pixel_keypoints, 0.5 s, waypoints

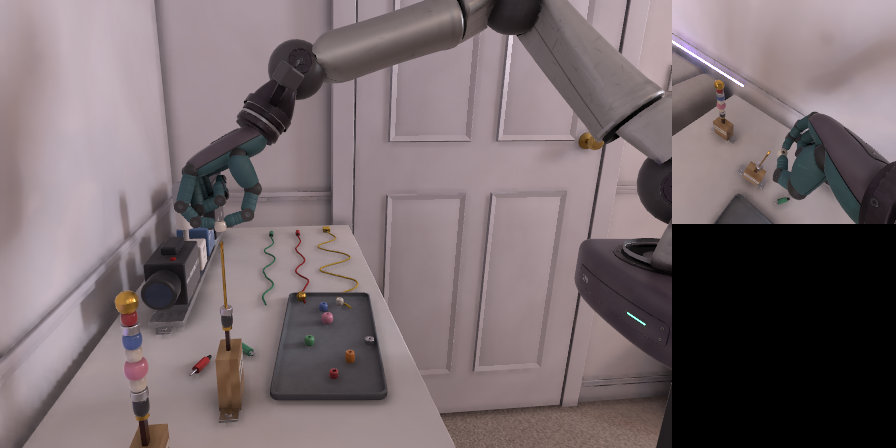R -146 9 572, 6 100 3, -97 7 -24, 3, tips 18 34 106, 18 58 108, 7 45 63, -10 42 56, -22 42 51. Base. Camera 401, 0 -96 -28

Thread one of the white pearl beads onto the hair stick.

R377368482392513481376515483t500505497i501494497m500500500r500500500l500500500 B500500500
